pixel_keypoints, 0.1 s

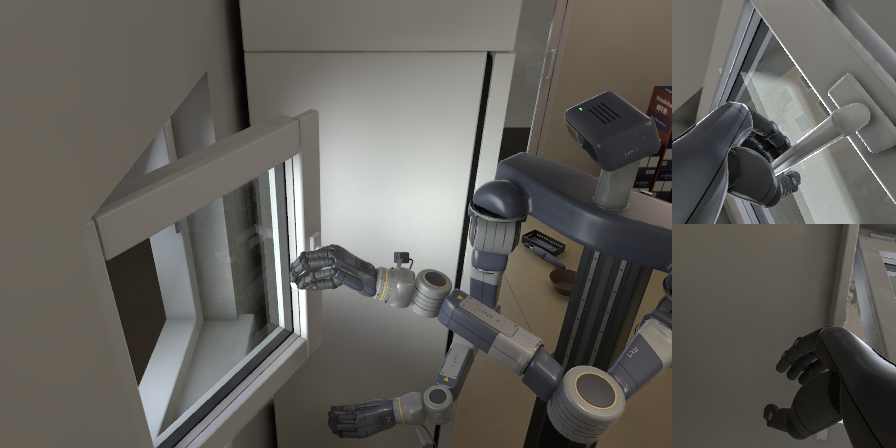R 14 470 1286, -72 12 68, -66 15 -73, 37, tips 15 21 124, 21 73 125, 4 73 125, -13 74 122, -28 75 109. L -63 99 992, -90 34 26, 43 79 44, 15, tips 15 -31 124, 21 -59 125, 4 -65 125, -13 -67 121, -28 -58 109. Camera 2081, 0 -86 -51

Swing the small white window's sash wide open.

R544802499512784497498798501t500500500i500500500m500500500r500500500l500500500 L524547499468588498462570501t500496500i500505500m500501500r500500500l501505500
